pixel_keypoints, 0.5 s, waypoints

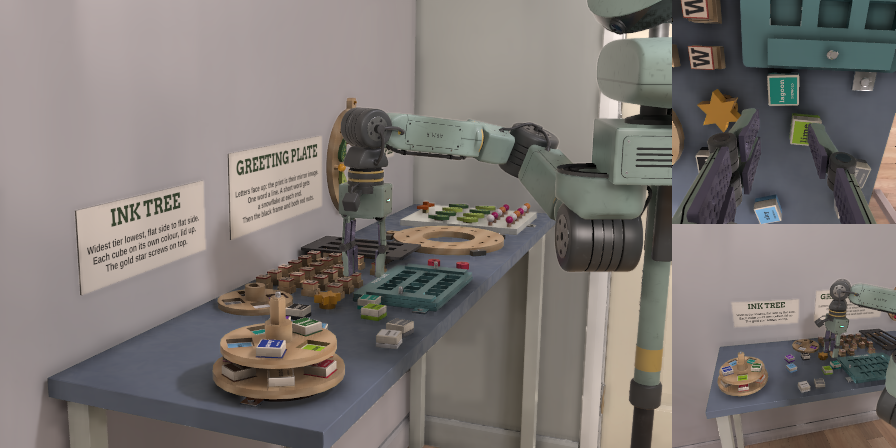R 52 74 1502, 0 98 19, 93 7 -37, 42. Camera 450, 0 -98 -19

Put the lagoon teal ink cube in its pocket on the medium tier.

R532470517516565517548569518
